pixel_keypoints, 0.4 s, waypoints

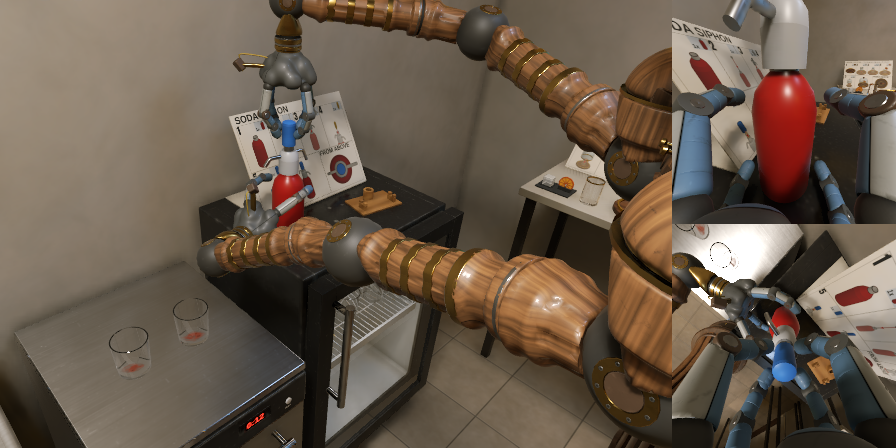R -116 -230 1189, -6 86 52, 68 -34 65, 47, tips 0 -33 179, 32 1 179, 0 34 178, -34 2 179. L -129 -49 1291, 46 -43 77, 67 -40 -63, 149, tips 0 85 179, 84 0 179, 0 -84 179, -84 0 179. Base. Camera 724, 6 -85 -52

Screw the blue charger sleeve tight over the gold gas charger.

R451279499441357501460350497t500500500i501499500m500499500r501498500 L423500500471447498430490502t500501500i501500500m500499500r499500500 B500500500
